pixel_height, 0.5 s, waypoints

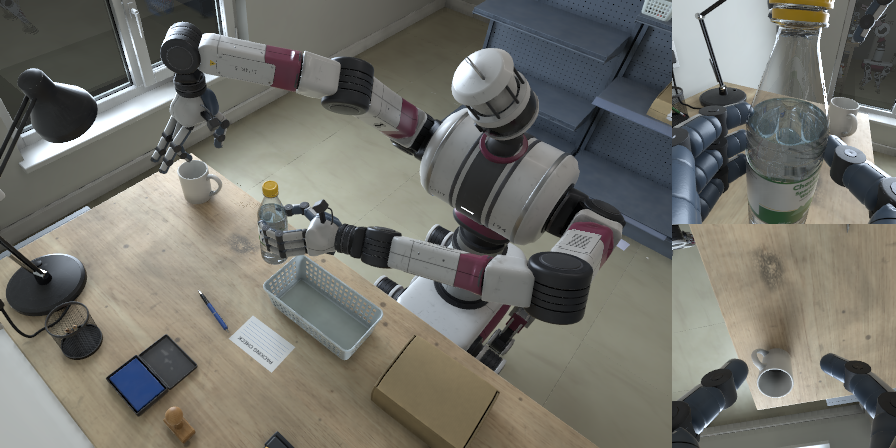R -260 694 847, 0 100 1, -76 0 -65, 55, tips 0 -37 145, 23 102 129, 0 36 147, -23 98 133. L -95 767 702, -92 12 36, 36 0 93, 50, tips 0 36 144, 23 -31 147, 0 -32 147, -23 -33 146. Camera 979, 3 74 68, 100 -4 0

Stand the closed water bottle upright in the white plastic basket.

R202147286500500500499t500500500i500499500r500505494 L342271213500500500485t500476494i500513497m500514497r500514497
